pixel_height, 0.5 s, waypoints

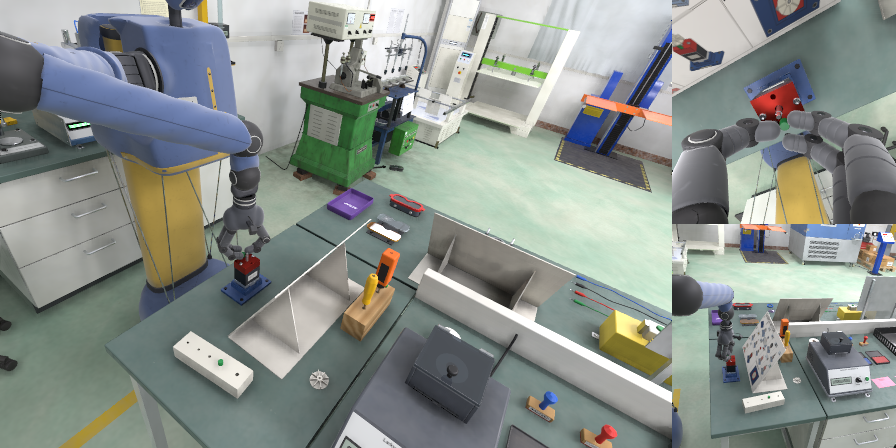R -172 705 806, -2 100 -1, -90 -2 -44, 4, tips 0 -16 158, 15 13 160, -15 9 159. Base. Camera 826, 9 57 82, 99 -15 0

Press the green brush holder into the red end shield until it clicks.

R242253120501500499514t500495501i500507500m500510501 B500500499
